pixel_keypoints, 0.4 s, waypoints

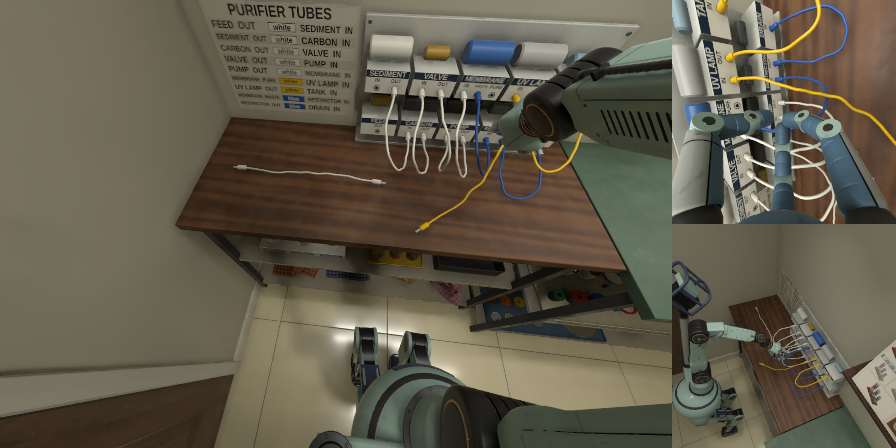R 386 -196 498, 41 -19 90, -60 68 41, 8, tips 0 -22 139, 7 3 145, -6 2 145. Base. Head 6 60. Camera 565, 0 -50 -87

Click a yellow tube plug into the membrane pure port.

R691423453658403474653417467t500500500i497499499m503500499 B500500500 E500500
